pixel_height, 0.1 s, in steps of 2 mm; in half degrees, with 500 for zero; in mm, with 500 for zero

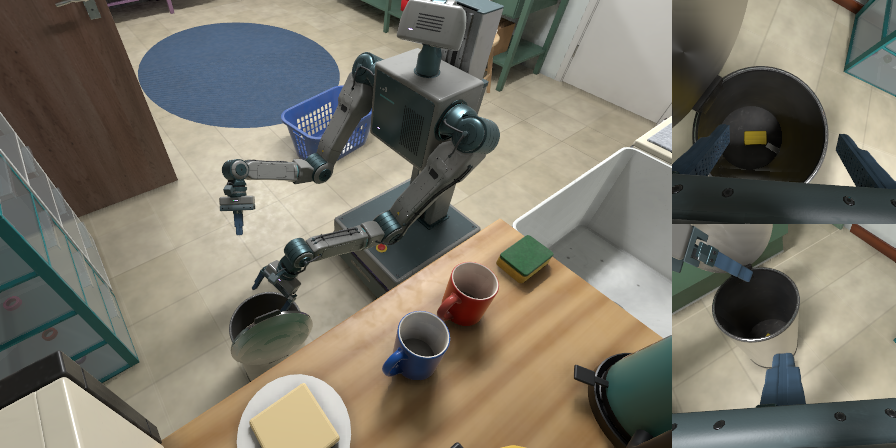R -328 994 858, 4 74 -67, -100 0 -6, 0. L -213 1068 638, -50 83 -25, -72 -25 64, 110. Camera 1548, 0 74 67, 100 0 0

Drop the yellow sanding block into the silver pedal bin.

R238231277 L274290259500500500500
